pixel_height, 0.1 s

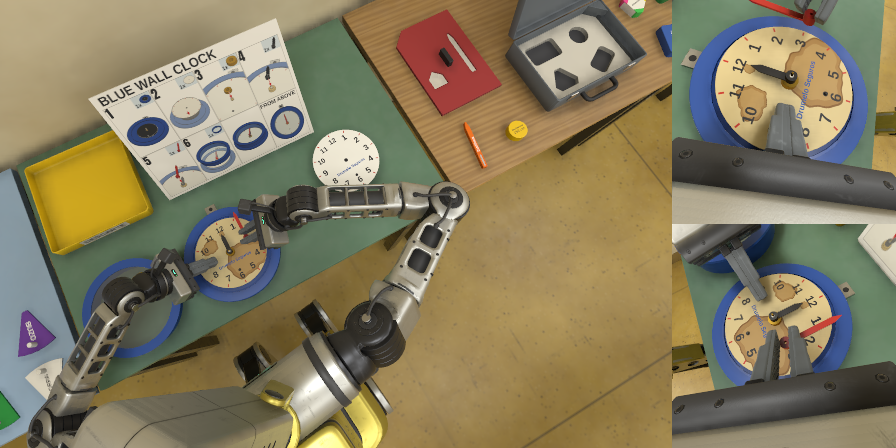R -209 876 186, -69 70 -17, -24 -1 97, 12. L -299 922 129, 58 70 42, 58 0 -81, 0. Base. Camera 961, 0 97 24, 100 0 0

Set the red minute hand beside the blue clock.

R263225081500500500488 L211262034499500501500 B500500500
